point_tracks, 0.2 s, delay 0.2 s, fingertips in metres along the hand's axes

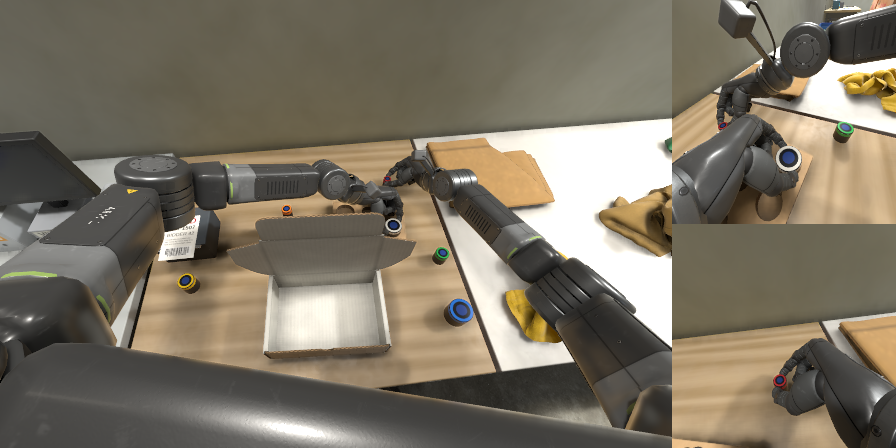R 151 -127 818, -65 26 72, 25 -81 53, 8, tips 15 30 124, 16 64 125, 6 43 73, -10 40 65, -21 39 59. L 142 -1 719, 39 78 50, -70 60 -39, 24, tips 14 -20 124, 15 -72 125, 6 -45 63, -10 -43 56, -22 -42 50. Base. Head 8 57. Camera 1449, 0 -54 -84
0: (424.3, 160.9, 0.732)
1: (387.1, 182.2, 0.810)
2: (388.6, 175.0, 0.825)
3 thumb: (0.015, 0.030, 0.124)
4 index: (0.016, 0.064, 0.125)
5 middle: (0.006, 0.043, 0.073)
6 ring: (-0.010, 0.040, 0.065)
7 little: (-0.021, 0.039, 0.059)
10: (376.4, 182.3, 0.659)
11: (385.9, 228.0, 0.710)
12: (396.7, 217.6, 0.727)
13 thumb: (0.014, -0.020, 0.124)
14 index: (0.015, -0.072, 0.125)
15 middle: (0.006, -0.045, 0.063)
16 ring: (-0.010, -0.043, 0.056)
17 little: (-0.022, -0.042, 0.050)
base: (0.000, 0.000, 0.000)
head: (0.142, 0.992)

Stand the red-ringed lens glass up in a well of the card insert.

0: (423.8, 161.1, 0.731)
1: (386.8, 181.3, 0.812)
2: (387.9, 176.1, 0.822)
3 thumb: (0.016, 0.041, 0.121)
4 index: (0.017, 0.055, 0.122)
5 middle: (0.006, 0.043, 0.069)
6 ring: (-0.010, 0.040, 0.061)
7 little: (-0.020, 0.039, 0.055)
10: (376.3, 182.1, 0.659)
11: (387.7, 226.1, 0.713)
12: (394.8, 219.2, 0.724)
13 thumb: (0.016, -0.032, 0.122)
14 index: (0.016, -0.061, 0.123)
16 ring: (-0.011, -0.043, 0.055)
17 little: (-0.021, -0.041, 0.051)
head: (0.144, 0.991)
